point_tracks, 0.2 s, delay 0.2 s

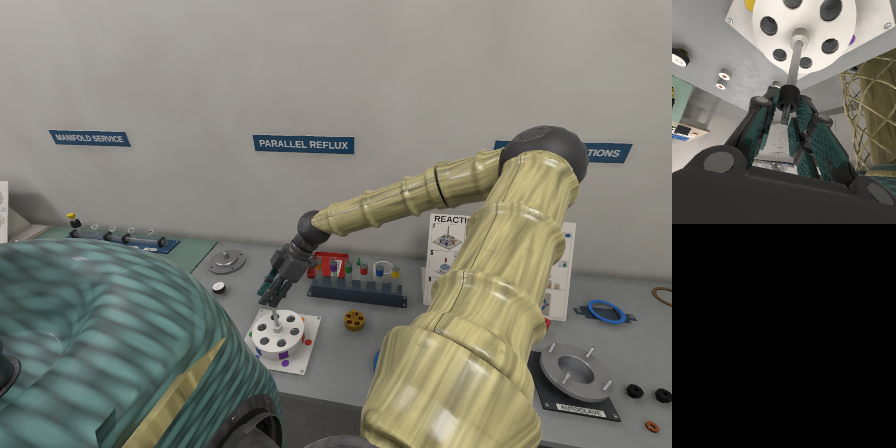R -179 192 836, -55 79 26, 32 49 -81, 23. Base. Camera 789, -4 -84 -54
0: (291.3, 260.5, 0.805)
1: (267.2, 289.3, 0.854)
2: (269.5, 300.1, 0.819)
base: (0.000, 0.000, 0.000)

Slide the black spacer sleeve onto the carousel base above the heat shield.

0: (293.9, 279.7, 0.839)
1: (271.0, 307.9, 0.883)
2: (272.6, 315.4, 0.860)
